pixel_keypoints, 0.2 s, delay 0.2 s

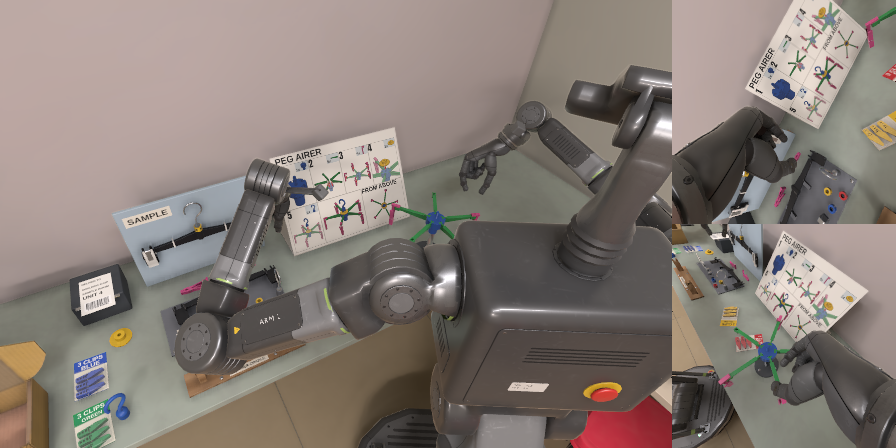R 370 -97 1083, -9 95 31, -86 -23 46, 15, tips 15 26 125, 15 68 125, 6 43 74, -10 40 66, -21 39 59. L -134 -7 966, -13 73 67, -4 67 -74, 16, tips 15 -25 124, 15 -69 125, 7 -44 74, -10 -40 66, -21 -39 60. Base. Camera 1709, 1 -73 -68

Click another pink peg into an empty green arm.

R645377500644446499628443502t500500500i500499500m500500500r500500500l500500500 L401441511400508508401496502t500500500i500500500m500500500l500500500 B500500500
